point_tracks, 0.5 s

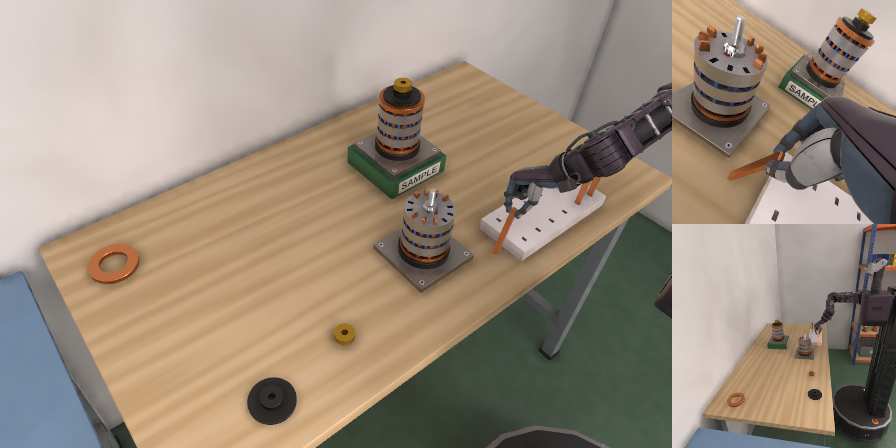R 347 -27 1080, -18 79 58, -65 -54 53, 1, tips 13 30 104, 14 49 105, 6 38 54, -8 35 48, -18 35 43. Base. Camera 891, 0 -69 -72
0: (537.7, 156.0, 1.009)
1: (518.0, 212.0, 1.074)
2: (509.1, 206.4, 1.085)
3: (0.013, 0.030, 0.104)
4: (0.014, 0.049, 0.105)
5: (0.006, 0.038, 0.054)
6: (-0.008, 0.035, 0.048)
7: (-0.018, 0.035, 0.043)
base: (0.000, 0.000, 0.000)

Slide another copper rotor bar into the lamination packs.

0: (528.5, 161.5, 0.993)
1: (517.3, 212.3, 1.073)
2: (508.8, 206.9, 1.084)
3: (0.014, 0.040, 0.101)
4: (0.015, 0.039, 0.102)
6: (-0.008, 0.035, 0.047)
